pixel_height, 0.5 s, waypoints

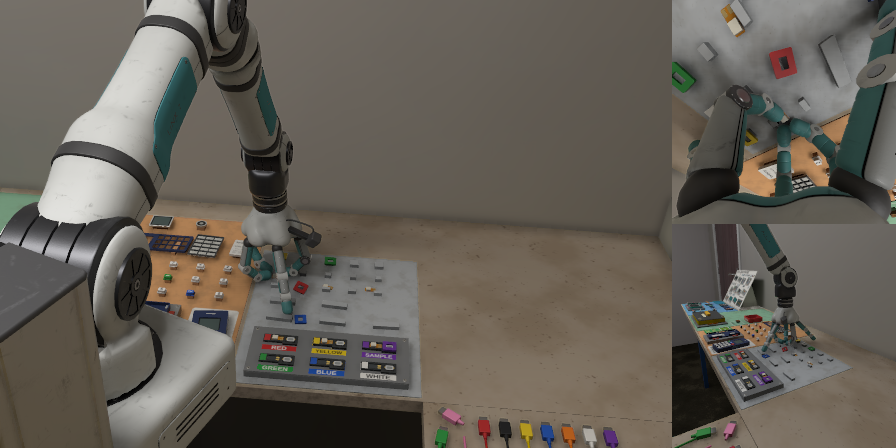R -75 820 1131, 5 100 0, -100 5 6, 14, tips 0 -15 133, 113 -37 129, 9 12 132, -9 12 133, -113 -37 129. Base. Camera 822, 2 53 85, 100 -4 0

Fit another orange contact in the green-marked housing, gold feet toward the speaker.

R274275002500500500486t500509500i500500500m495494500r506492500l500500500 B500500500
